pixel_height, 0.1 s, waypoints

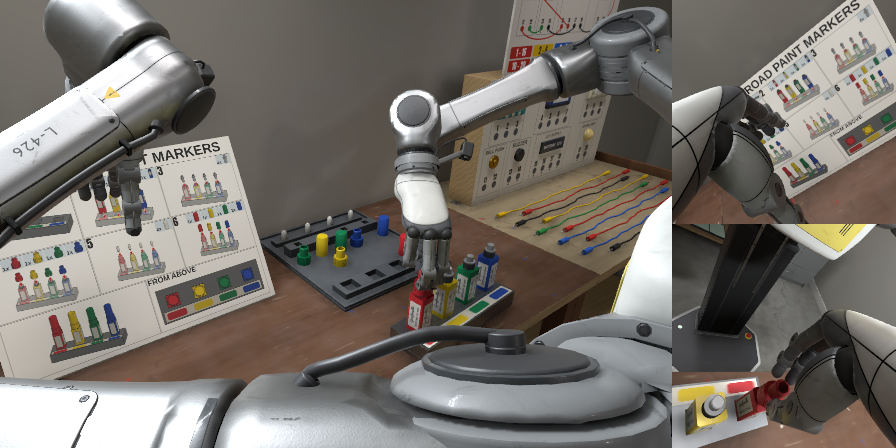R 145 397 647, -2 100 0, 6 0 -100, 24, tips 15 31 134, 26 70 135, 6 72 135, -11 46 67. L -250 256 558, 0 100 0, 61 0 -79, 104, tips 9 10 133, 25 -112 135, 7 -113 135, -11 -113 131. Base. Camera 530, 1 44 90, 100 -3 0

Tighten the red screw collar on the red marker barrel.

R423273134501419498501t500500500i500500500m500500500r500498504 L122204274500500500500 B500501500
